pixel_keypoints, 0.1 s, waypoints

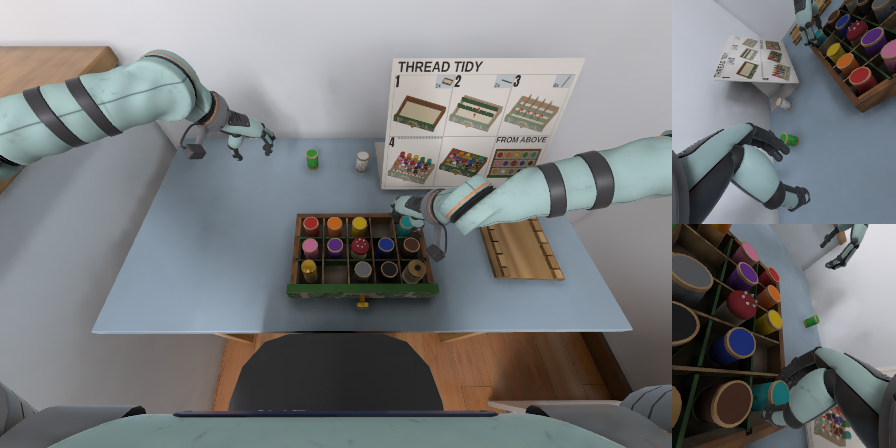R 160 -3 554, 21 40 89, -71 -56 42, 28, tips 13 17 105, 18 59 106, 3 58 105. L -182 -155 533, -19 35 92, -89 34 -31, 47, tips 13 -10 104, 18 -69 106, 3 -69 105. Base. Head 0 52. Camera 532, 0 -51 -86

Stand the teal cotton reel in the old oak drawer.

R572459502578508499559488504t500497500i500502500m500502500 L447328626438385616463382596t500500500i500500500m500500500 B501500500 E501500
